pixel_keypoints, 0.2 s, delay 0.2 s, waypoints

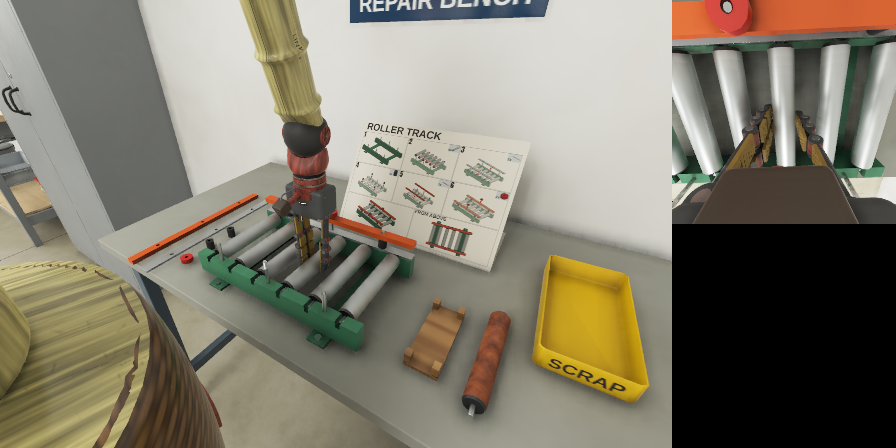R -45 77 720, 3 85 52, 83 27 -49, 34. Camera 498, -3 -85 -52

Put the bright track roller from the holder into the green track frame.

R475479501466543506492558495
